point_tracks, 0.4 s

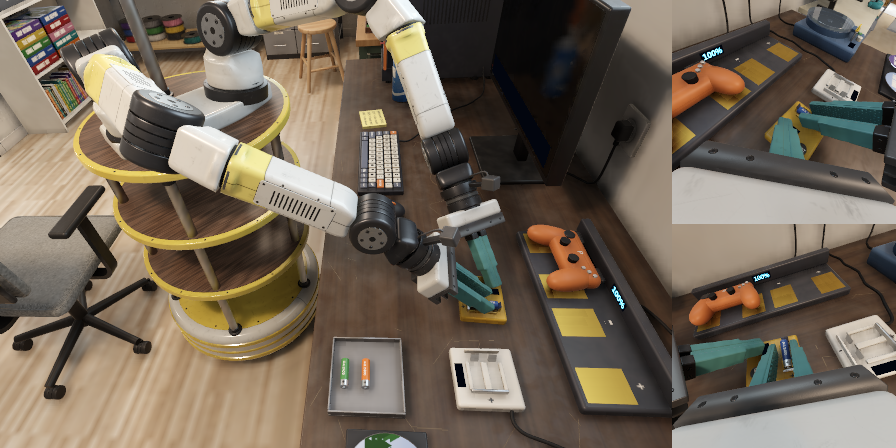R 265 134 717, 79 52 33, -15 69 -71, 23. L 295 106 752, 33 94 -7, -93 31 -22, 0. Camera 648, -7 -73 -68
0: (435.2, 265.5, 0.678)
1: (481.3, 288.2, 0.732)
2: (484.0, 307.6, 0.702)
10: (469.0, 219.3, 0.761)
11: (486.9, 281.0, 0.750)
12: (495.8, 277.5, 0.755)

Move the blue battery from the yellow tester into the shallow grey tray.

0: (435.6, 265.6, 0.676)
1: (482.3, 293.3, 0.723)
2: (483.5, 302.5, 0.709)
10: (467.9, 221.4, 0.766)
11: (485.0, 282.7, 0.757)
12: (493.9, 279.1, 0.762)
